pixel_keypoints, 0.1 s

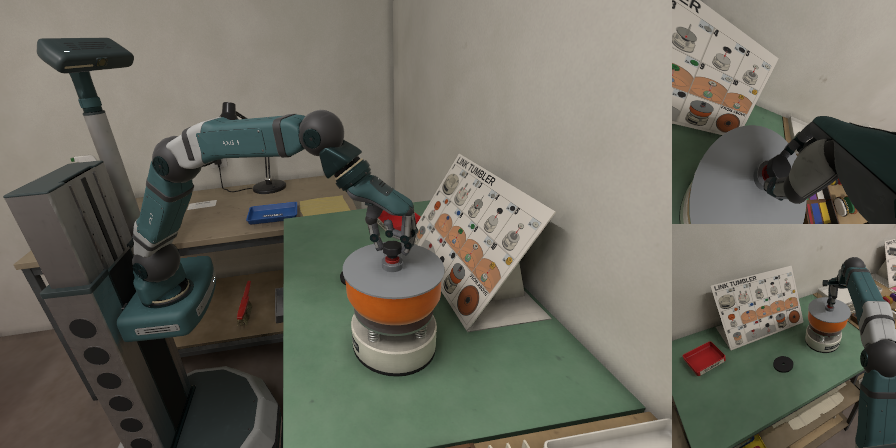R 102 40 668, 8 89 44, 91 11 -40, 19, tips 16 24 124, 14 72 126, 7 45 69. Camera 575, -8 -89 -44

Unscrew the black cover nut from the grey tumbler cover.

R553439500548530495561532505t498513498i502486498m500500500
